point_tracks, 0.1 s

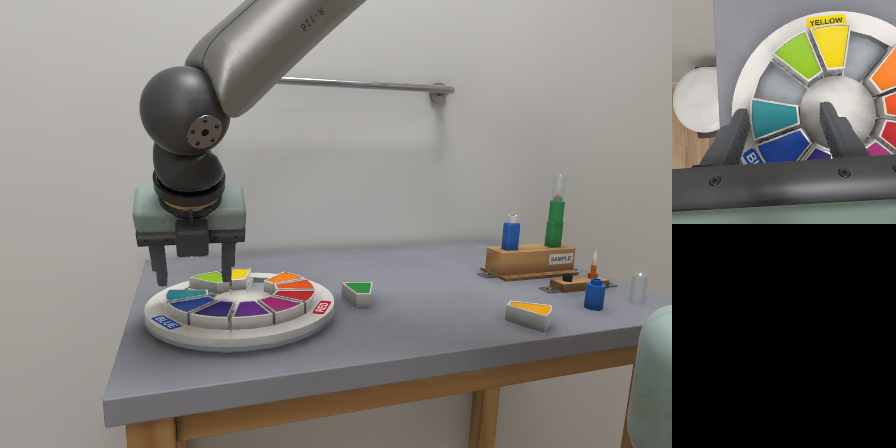R -172 59 565, -17 71 68, 96 -4 28, 64. Camera 1009, 2 -98 -19
0: (189.9, 197.2, 0.484)
1: (157.3, 273.3, 0.554)
2: (229.0, 268.9, 0.577)

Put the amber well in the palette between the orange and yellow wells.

0: (221.5, 184.5, 0.482)
1: (189.5, 261.5, 0.556)
2: (260.0, 259.0, 0.573)
